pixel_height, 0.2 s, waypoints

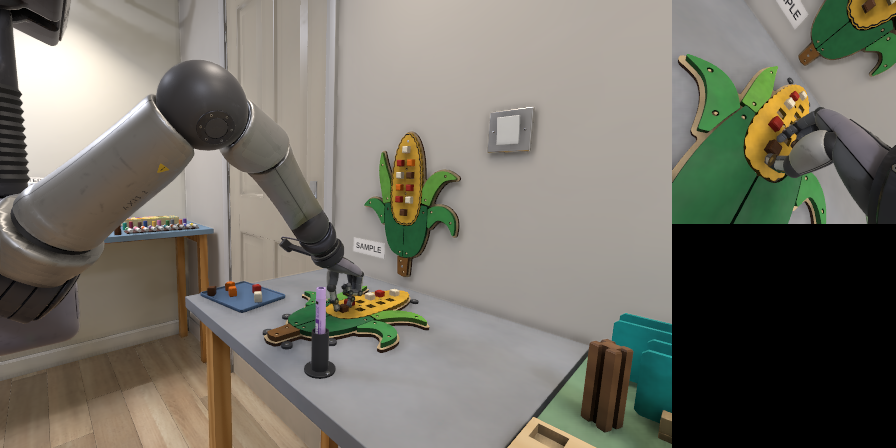R 20 256 676, 0 100 0, 77 0 64, 12, tips 12 22 104, 13 57 106, 5 36 60, -9 34 54. Base. Camera 286, 0 13 99, 100 -2 0

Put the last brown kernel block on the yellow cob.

R341295046501499500501t500500500i500500500m500500502r500500502 B500500500
